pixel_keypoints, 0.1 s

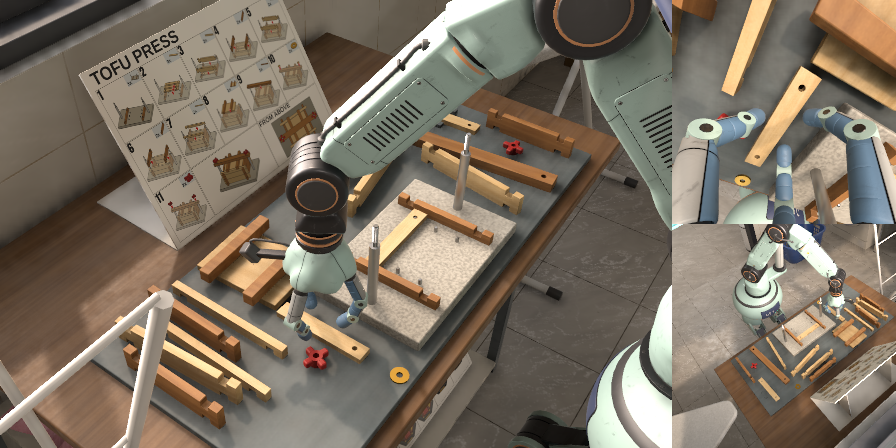R -22 128 1058, -1 74 67, 59 -54 60, 46, tips 0 -31 147, 27 16 146, -27 16 147. Base. Camera 848, 1 -74 -68

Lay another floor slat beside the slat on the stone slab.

R484554508t500500500i500500500m500500500
